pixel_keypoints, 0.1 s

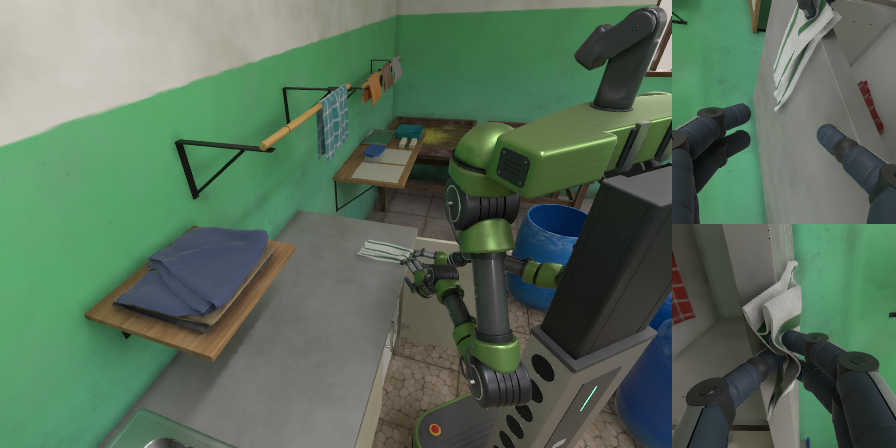R 325 141 1425, -90 -12 41, -13 -84 -52, 0, tips 0 -7 147, 12 7 148, -12 5 149. L 257 173 1241, -31 -22 92, 16 95 28, 51, tips 0 35 146, 12 -34 147, -12 -34 147. Base. Camera 1838, -5 -83 -56

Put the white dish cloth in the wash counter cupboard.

R606556500t500527484i500480488m500477488 L587588500t500500500m500500500 B500500500
